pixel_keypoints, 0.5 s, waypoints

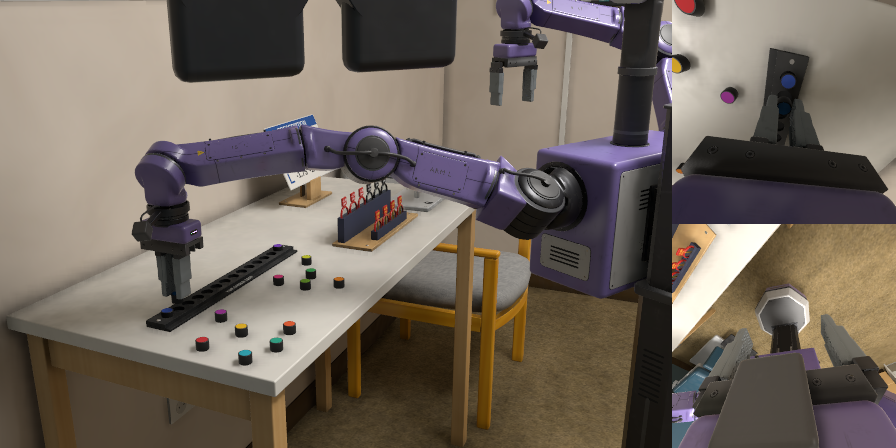R 408 -291 1631, 2 95 30, 83 -18 53, 94. L -274 111 1207, 2 95 30, -90 -11 42, 20. Base. Camera 1309, -2 -95 -30

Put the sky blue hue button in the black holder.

L334512506336609502346612509 B500500500
